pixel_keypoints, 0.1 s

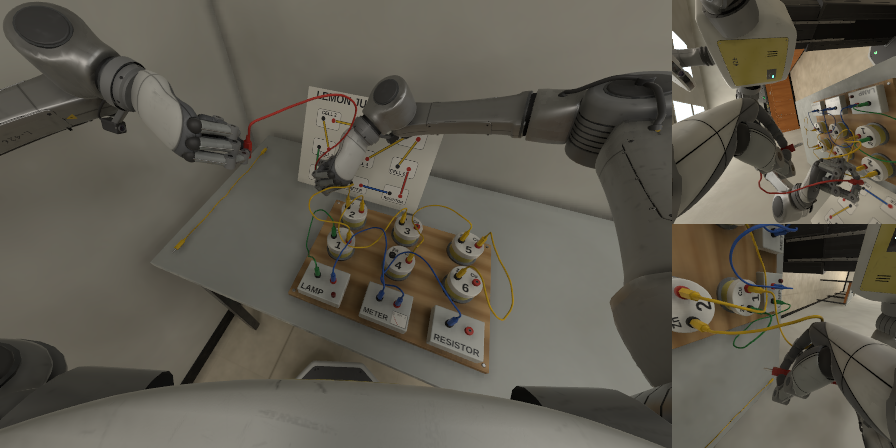R -48 -112 590, -75 10 65, -15 94 -32, 0, tips 18 39 122, 20 61 123, 7 48 68, -11 47 60. L -145 -122 394, 74 1 67, -45 -73 51, 0, tips 18 -41 122, 19 -61 123, 7 -49 68, -11 -47 61. Base. Camera 616, 0 -59 -81

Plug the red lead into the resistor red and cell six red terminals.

R542424463499436469498447468t501513495i502489495m500500500r500499500 L344369483430394482433406481t499488495i502510495m500500500 B500500500
